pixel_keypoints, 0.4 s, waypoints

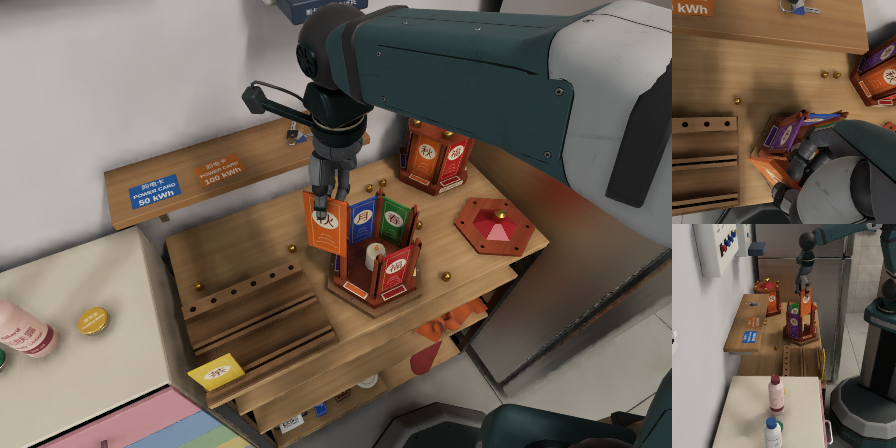R -21 -8 536, -18 94 30, 26 -25 93, 0, tips 19 60 116, 23 69 98, 5 72 104. Base. Camera 730, -1 -60 -80

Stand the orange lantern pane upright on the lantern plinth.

R550355522520478527526475525t503510494i500498500m500499500 B500500500
